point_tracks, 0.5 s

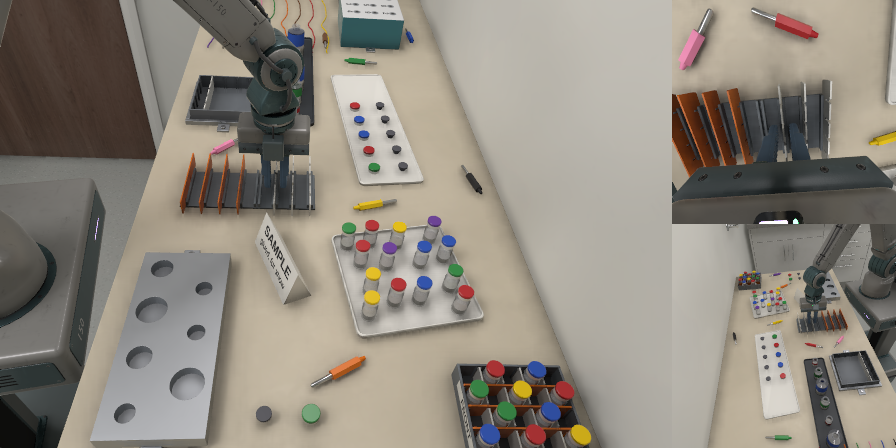R -105 -78 837, -7 68 73, 100 2 8, 16. Camera 587, 7 -69 -72
0: (273.3, 120.5, 0.749)
1: (264.3, 177.9, 0.835)
2: (285.0, 178.6, 0.838)

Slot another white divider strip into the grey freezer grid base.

0: (272.7, 113.2, 0.741)
1: (268.6, 172.4, 0.827)
2: (280.4, 172.7, 0.828)
